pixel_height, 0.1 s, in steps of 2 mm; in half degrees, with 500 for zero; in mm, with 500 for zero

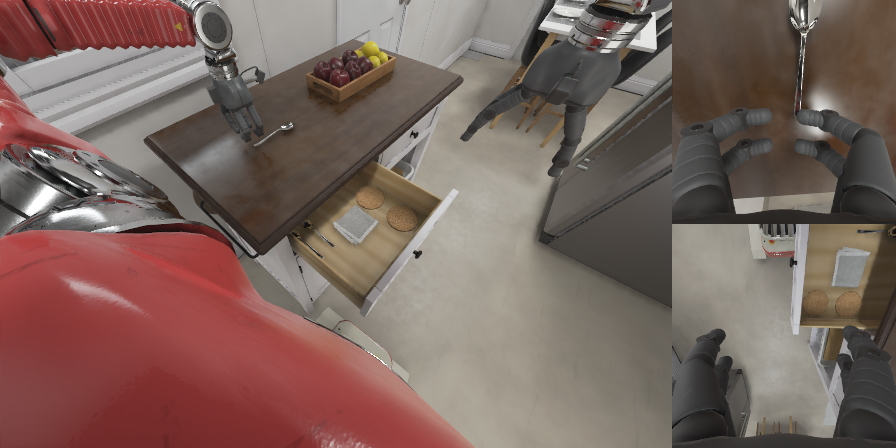R 312 259 330, 0 100 0, -79 0 62, 126, tips 18 -74 147, 18 74 147, -18 74 147, -18 -74 147. L -242 386 540, 0 100 0, 65 0 -76, 23, tips 18 20 131, 18 -20 130, -18 -20 130, -18 20 130. Camera 1320, 0 84 54, 100 0 0

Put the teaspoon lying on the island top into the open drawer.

R511144530500500500500 L260130468500500500501t500500500i500500500m500500500r500500500
